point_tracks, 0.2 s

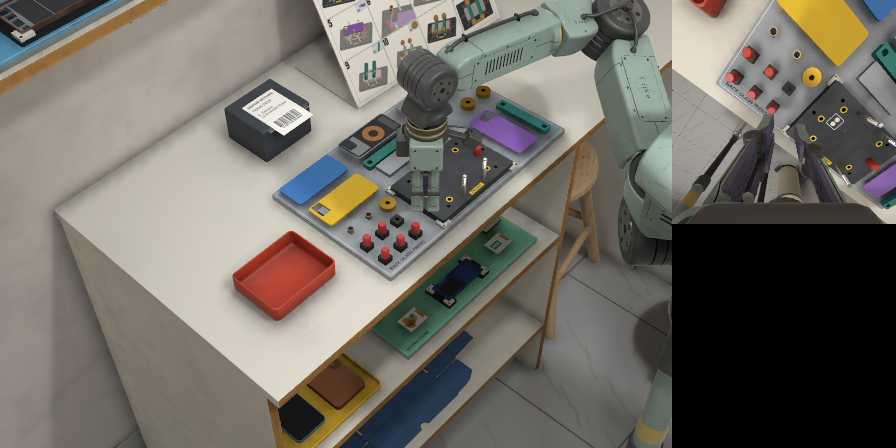R 148 -49 1591, 6 67 74, 7 -74 67, 25. Base. Camera 2080, -5 -68 -73
0: (425.2, 140.3, 1.503)
1: (424.2, 203.3, 1.576)
2: (424.3, 183.7, 1.607)
base: (0.000, 0.000, 0.000)

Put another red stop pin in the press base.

0: (419.8, 155.7, 1.506)
1: (419.7, 218.2, 1.578)
2: (418.0, 198.5, 1.609)
